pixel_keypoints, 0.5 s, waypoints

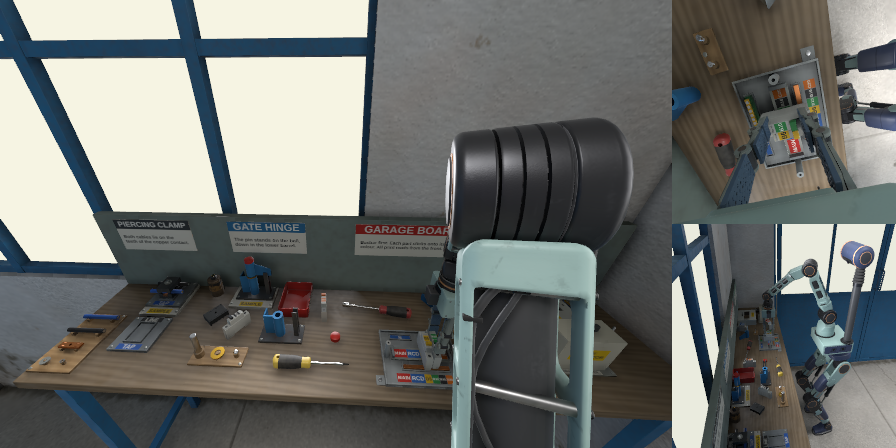R 264 296 629, 0 88 47, -4 47 -88, 44. Base. Camera 1505, 0 -89 -47

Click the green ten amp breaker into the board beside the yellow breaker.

R608620505595656497602682513 B500500500
